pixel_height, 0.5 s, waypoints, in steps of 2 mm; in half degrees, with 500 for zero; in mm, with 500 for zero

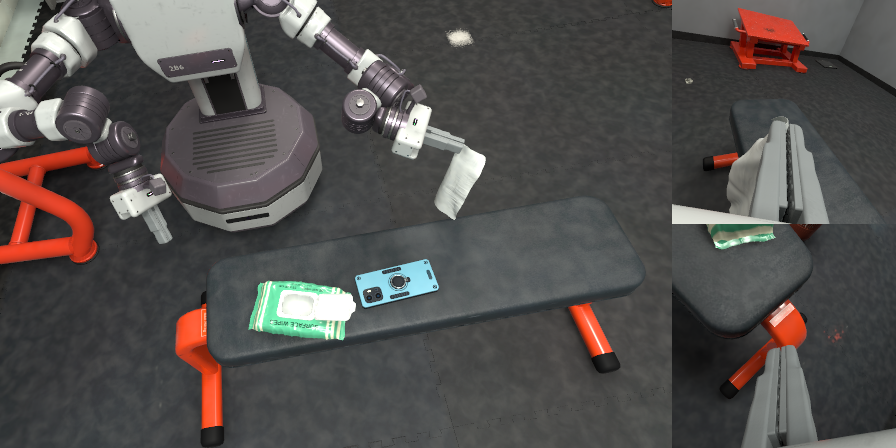R -409 791 459, 28 78 -57, -32 -48 -82, 0. L 215 689 600, 93 20 -30, -30 0 -95, 2. Camera 1301, -6 85 53, 100 7 0

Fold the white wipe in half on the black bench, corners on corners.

R167243255500500500500 L488147279499462495499
